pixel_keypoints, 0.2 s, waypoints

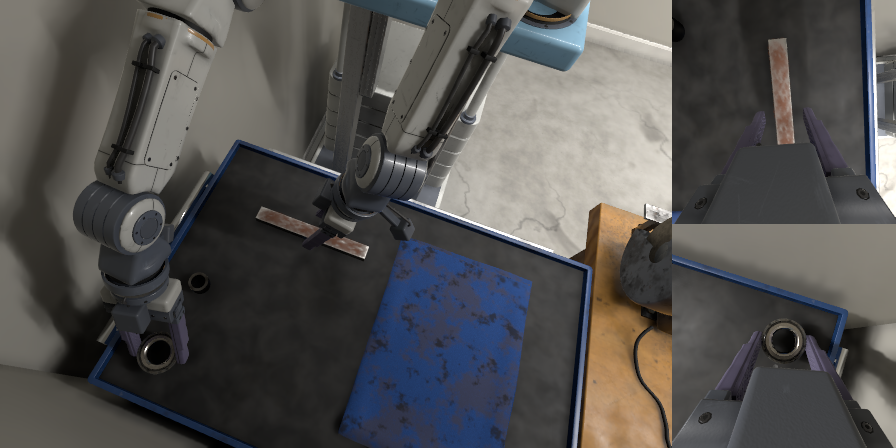R -250 178 560, -12 77 63, -99 -16 0, 56. L -33 7 659, -39 29 88, 35 -83 43, 50. Camera 629, 7 -43 -90

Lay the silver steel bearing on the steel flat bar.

R338560484380650492332651482 L541466432513480446498535443
